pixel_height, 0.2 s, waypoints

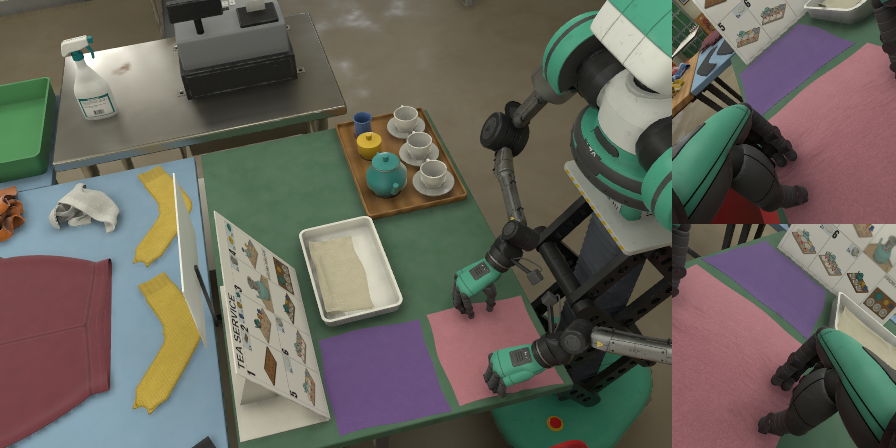R 219 1265 872, -4 99 -12, -95 -8 -30, 35, tips 15 -2 124, 21 48 125, 4 48 125, -13 47 121, -27 49 109. L 253 1263 702, -11 99 7, 99 10 8, 29, tips 15 -4 124, 21 -48 124, 4 -48 124, -12 -51 122, -28 -49 110. Base. Camera 1282, -5 73 68, 100 7 0

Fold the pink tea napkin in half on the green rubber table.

R469312015500500501482t501507501i500498499m500498500r500500500l500500500 L497377016500500501489t500487500i500503499m500504500r500504500l500501500 B500500500
